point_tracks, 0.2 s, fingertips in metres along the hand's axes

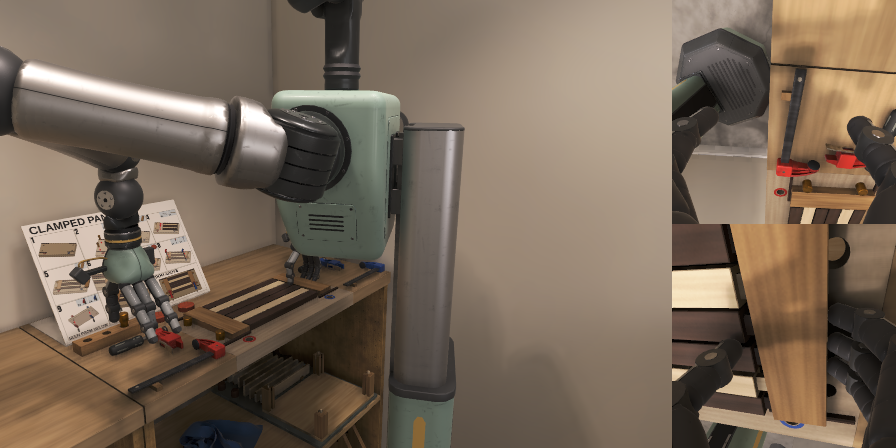R -113 170 1473, -14 99 6, 57 3 82, 64, tips 0 -42 145, 23 40 147, 0 40 147, -23 41 147. L -372 180 867, -1 97 24, -81 -15 57, 99, tips 0 59 145, 23 -102 129, 0 -58 146, -23 -102 129. Base. Camera 1413, 1 -97 -24
0: (303.9, 239.6, 1.466)
1: (289.8, 278.7, 1.439)
2: (307.1, 277.0, 1.508)
3 thumb: (0.000, -0.042, 0.145)
4 index: (0.023, 0.040, 0.147)
5 middle: (0.000, 0.040, 0.147)
6 ring: (-0.023, 0.041, 0.147)
10: (124.4, 258.8, 0.839)
11: (112.8, 313.2, 0.901)
12: (149.6, 330.7, 0.833)
13 thumb: (0.000, 0.059, 0.145)
14 index: (0.023, -0.102, 0.129)
15 middle: (0.000, -0.058, 0.146)
16 ring: (-0.023, -0.102, 0.129)
base: (0.000, 0.000, 0.000)

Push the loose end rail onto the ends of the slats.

0: (304.1, 234.4, 1.463)
1: (290.2, 273.5, 1.437)
2: (307.0, 272.1, 1.503)
4 index: (0.023, 0.039, 0.147)
5 middle: (0.000, 0.037, 0.147)
6 ring: (-0.023, 0.035, 0.146)
10: (124.1, 258.9, 0.838)
11: (112.4, 313.3, 0.901)
12: (149.4, 330.9, 0.833)
